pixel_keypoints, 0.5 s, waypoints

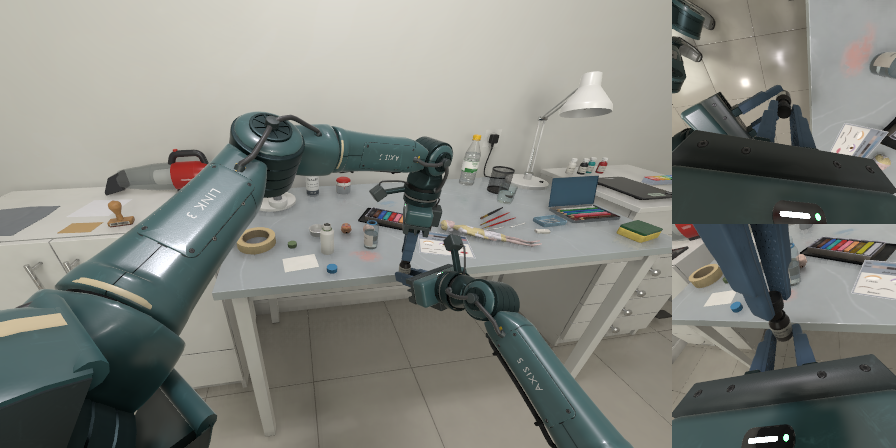R 158 114 625, -39 -2 92, 90 -21 38, 24. L 155 60 604, -7 87 49, 21 -47 86, 18. Camera 456, 0 -87 -48

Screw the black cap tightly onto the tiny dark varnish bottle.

R609594502566578509573574494 L581473510569542496569550522
